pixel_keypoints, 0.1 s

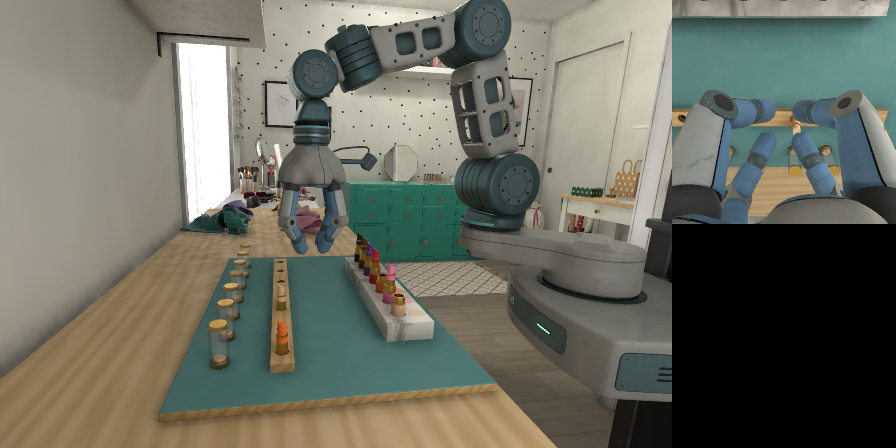R -42 29 599, -2 98 20, -59 15 -80, 30, tips 0 -25 157, 24 0 157, 0 25 157, -24 0 157. Base. Camera 282, 2 -98 -20

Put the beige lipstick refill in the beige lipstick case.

R455440477466542482443553473t500500500i501500500m500500500r499500500 B500500500
